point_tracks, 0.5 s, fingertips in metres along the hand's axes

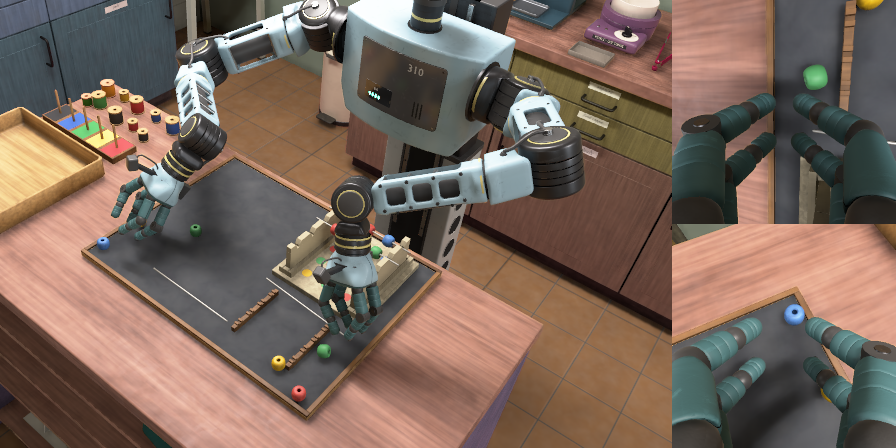R -393 -2 1277, -67 71 19, -47 -62 63, 32, tips 19 -24 131, 19 24 131, -19 24 131, -19 -24 131. L 22 172 1135, -4 96 28, -78 -20 59, 12, tips 19 14 131, 19 -14 131, -19 -14 132, -19 14 131. Base. Camera 949, 8 -74 -67
0: (167.5, 175.9, 1.254)
1: (131.7, 230.5, 1.261)
2: (124.0, 213.7, 1.293)
3 thumb: (0.019, -0.024, 0.131)
4 index: (0.019, 0.024, 0.131)
5 middle: (-0.019, 0.024, 0.131)
6 ring: (-0.019, -0.024, 0.131)
10: (351.1, 257.6, 1.101)
11: (340.4, 322.1, 1.144)
12: (355.6, 327.7, 1.125)
13 thumb: (0.019, 0.014, 0.131)
14 index: (0.019, -0.014, 0.131)
15 middle: (-0.019, -0.014, 0.132)
16 ring: (-0.019, 0.014, 0.131)
base: (0.000, 0.000, 0.000)

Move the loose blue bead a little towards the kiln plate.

0: (142.9, 196.6, 1.208)
1: (98.8, 232.1, 1.252)
2: (110.3, 214.3, 1.290)
5 middle: (-0.019, 0.025, 0.131)
6 ring: (-0.019, -0.023, 0.130)
10: (351.2, 257.8, 1.101)
11: (340.5, 322.2, 1.144)
12: (355.6, 327.9, 1.125)
13 thumb: (0.019, 0.015, 0.131)
14 index: (0.019, -0.015, 0.131)
15 middle: (-0.019, -0.015, 0.131)
16 ring: (-0.019, 0.015, 0.131)
